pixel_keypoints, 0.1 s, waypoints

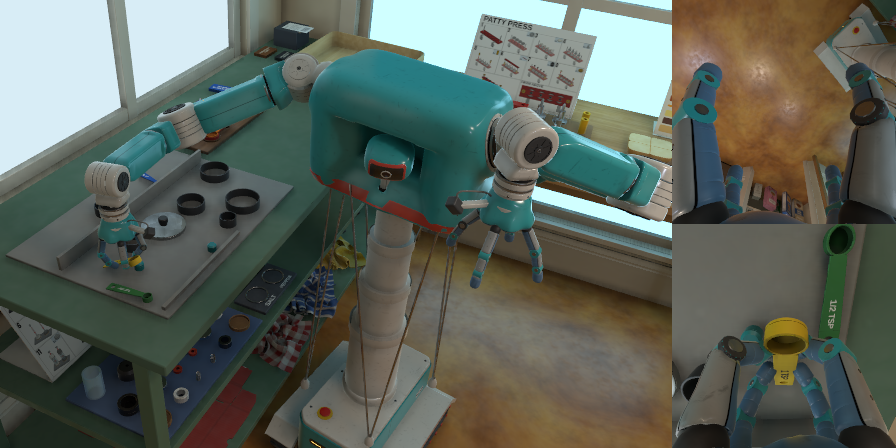R -471 85 1438, -2 83 56, -94 18 -28, 21, tips 0 -13 120, 11 0 120, 0 21 123, -19 0 122. L 251 53 1023, -7 81 58, -84 -36 41, 126, tips 0 73 123, 73 0 123, 0 -73 123, -73 0 123. Base. Camera 987, 7 -81 -58

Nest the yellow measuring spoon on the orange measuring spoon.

R284461501298526499287530502t500501499i499501499m500488495r512500495 L672454500614523500699575501 B501500500
